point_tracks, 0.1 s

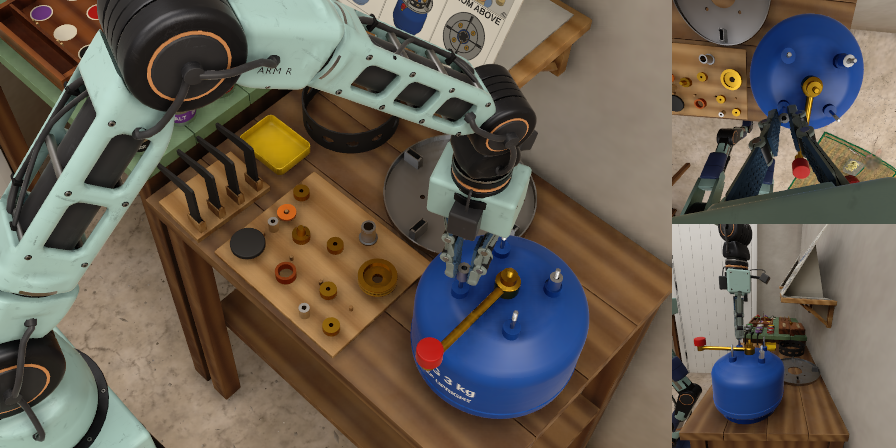R 156 49 1144, 2 57 82, 91 33 -25, 15. Camera 1214, -2 -57 -82
0: (474.1, 205.7, 1.045)
1: (450.5, 258.6, 1.149)
2: (477.6, 268.5, 1.140)

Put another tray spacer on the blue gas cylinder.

0: (473.7, 208.4, 1.050)
1: (455.9, 262.9, 1.151)
2: (471.4, 268.6, 1.146)
